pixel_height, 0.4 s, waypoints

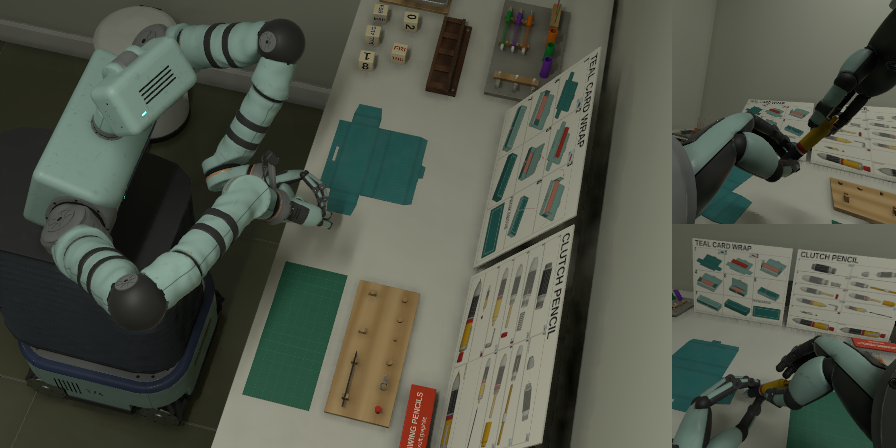R -6 1610 1051, 15 79 59, 89 15 -43, 25, tips 13 20 105, 18 58 105, 3 58 105. L -1 1657 1087, 66 38 -65, -74 49 -47, 10, tips 12 -27 104, 18 -49 105, 4 -51 105. Base. Camera 1777, 2 84 54, 100 -2 0

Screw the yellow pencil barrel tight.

R310210193500500500501t499499500i500500500m500500500 L315207120500500500490t504477491i498514494m500507497 B500500500
